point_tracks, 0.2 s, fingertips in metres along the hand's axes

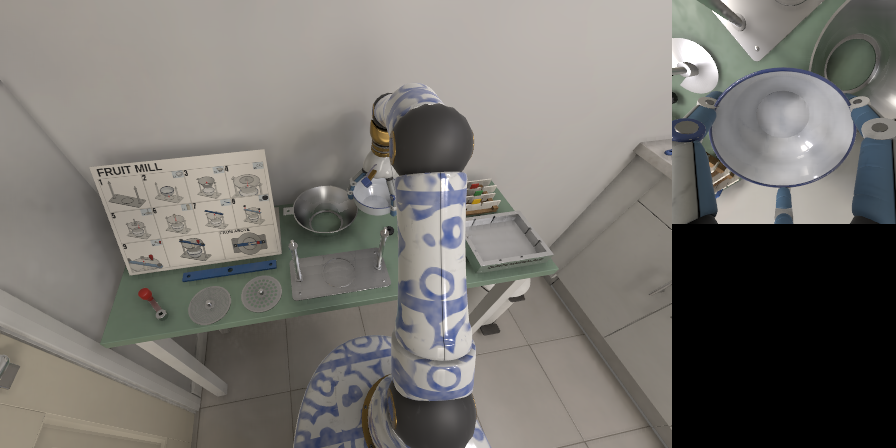R 114 -84 837, 0 64 77, -52 -65 55, 129, tips 0 -76 147, 62 35 147, -61 35 147. Base. Head -11 50. Camera 1548, 0 -64 -77
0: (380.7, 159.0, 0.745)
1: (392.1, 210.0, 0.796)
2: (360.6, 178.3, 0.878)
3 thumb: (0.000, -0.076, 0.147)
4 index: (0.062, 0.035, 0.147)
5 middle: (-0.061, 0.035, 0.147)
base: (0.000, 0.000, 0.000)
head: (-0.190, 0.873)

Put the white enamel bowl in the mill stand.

0: (365.7, 167.0, 0.714)
1: (375.2, 218.4, 0.767)
2: (349.5, 187.1, 0.844)
3 thumb: (0.000, -0.059, 0.150)
4 index: (0.042, 0.020, 0.150)
5 middle: (-0.043, 0.021, 0.150)
